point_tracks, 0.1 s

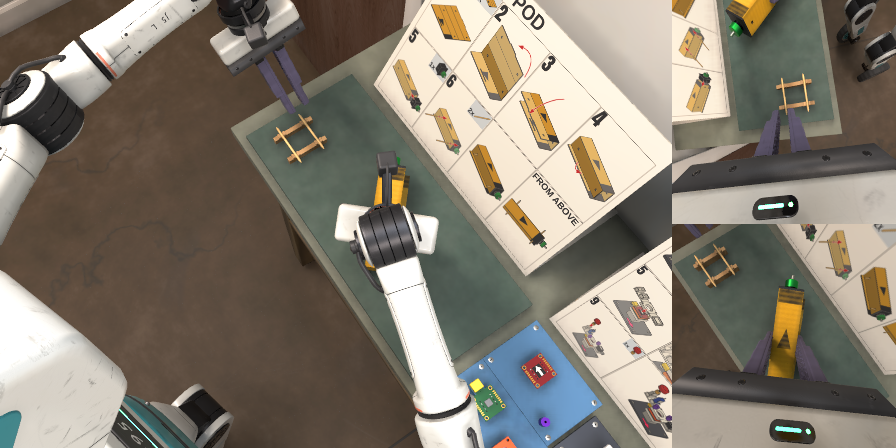R 76 -4 942, 7 -7 100, 99 15 -6, 40. L -68 -204 1005, 33 53 78, -82 57 -3, 15. Base. Camera 940, -3 -33 -94
0: (384.9, 225.9, 0.823)
1: (364.7, 217.3, 0.944)
2: (403.0, 223.0, 0.940)
10: (262.7, 44.2, 0.912)
11: (284.9, 105.3, 1.005)
12: (302.6, 93.3, 1.006)
base: (0.000, 0.000, 0.000)

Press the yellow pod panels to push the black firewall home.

0: (384.4, 219.0, 0.831)
1: (369.0, 219.1, 0.953)
2: (400.4, 226.7, 0.948)
10: (262.7, 44.2, 0.912)
11: (284.9, 105.2, 1.005)
12: (302.6, 93.3, 1.006)
